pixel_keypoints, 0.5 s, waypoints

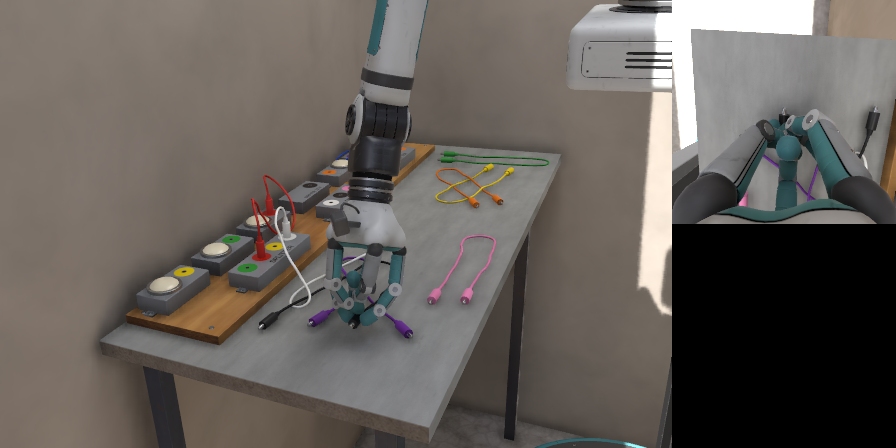R 27 119 836, -11 99 2, -24 -4 97, 19, tips 0 19 115, -2 2 132, 8 9 145, 14 -15 91, -11 -5 145. Base. Camera 473, -5 -92 -38

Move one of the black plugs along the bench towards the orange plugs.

R560446545573577562555574545t500505493i488502488m491493493r498498502l510507493 B500500500
